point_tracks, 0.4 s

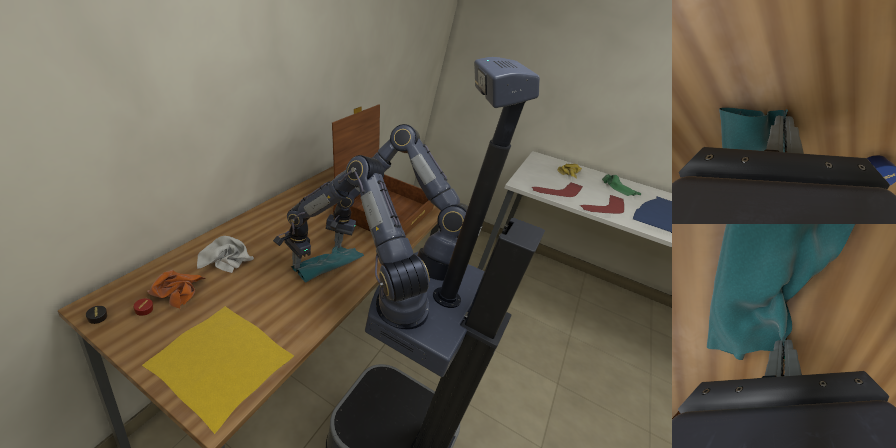R 8 83 1673, -11 83 55, -95 -24 18, 2. L -151 153 1538, -10 83 55, -58 -50 65, 2. Base. Camera 1006, 11 -83 -55
0: (340.4, 218.9, 1.608)
1: (339.6, 243.8, 1.672)
2: (334.5, 242.5, 1.675)
10: (296.9, 237.6, 1.472)
11: (293.8, 261.6, 1.545)
12: (296.8, 264.9, 1.531)
base: (0.000, 0.000, 0.000)

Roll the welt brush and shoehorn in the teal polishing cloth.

0: (343.1, 215.0, 1.601)
1: (342.5, 240.5, 1.663)
2: (337.5, 238.6, 1.671)
10: (297.0, 233.3, 1.463)
11: (293.6, 257.7, 1.536)
12: (296.9, 261.0, 1.521)
